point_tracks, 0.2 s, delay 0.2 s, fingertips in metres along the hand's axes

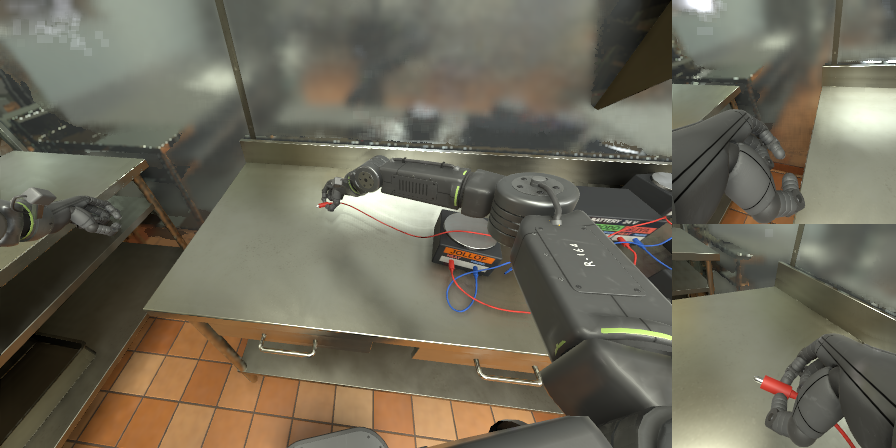R -31 -51 702, -43 74 52, -35 -66 66, 3, tips 15 28 90, 16 49 91, 6 37 55, -8 35 49, -18 34 44. L -446 -1 501, 47 39 79, 49 63 -60, 9, tips 14 -24 91, 14 -55 92, 5 -36 62, -8 -34 56, -18 -33 50. Base. Head -10 45. Camera 562, 0 -71 -71
0: (342.6, 170.4, 0.640)
1: (325.7, 208.1, 0.695)
2: (323.1, 203.3, 0.710)
3 thumb: (0.015, 0.028, 0.090)
4 index: (0.016, 0.049, 0.091)
5 middle: (0.006, 0.037, 0.055)
6 ring: (-0.008, 0.035, 0.049)
7 little: (-0.018, 0.034, 0.044)
10: (36.6, 194.3, 0.406)
11: (120.0, 226.8, 0.492)
12: (120.5, 217.9, 0.510)
13 thumb: (0.014, -0.024, 0.091)
14 index: (0.014, -0.055, 0.092)
15 middle: (0.005, -0.036, 0.062)
16 ring: (-0.008, -0.034, 0.056)
17 little: (-0.018, -0.033, 0.050)
base: (0.000, 0.000, 0.000)
head: (-0.175, 0.784)

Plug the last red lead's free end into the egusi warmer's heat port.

0: (363.9, 119.7, 0.556)
1: (341.5, 165.8, 0.615)
2: (339.7, 161.8, 0.629)
3 thumb: (0.016, 0.034, 0.087)
4 index: (0.017, 0.042, 0.087)
5 middle: (0.006, 0.038, 0.053)
6 ring: (-0.008, 0.036, 0.047)
7 little: (-0.018, 0.035, 0.043)
10: (36.6, 194.1, 0.406)
11: (119.9, 226.8, 0.492)
12: (120.5, 217.8, 0.510)
14 index: (0.015, -0.056, 0.091)
16 ring: (-0.008, -0.034, 0.055)
17 little: (-0.017, -0.033, 0.049)
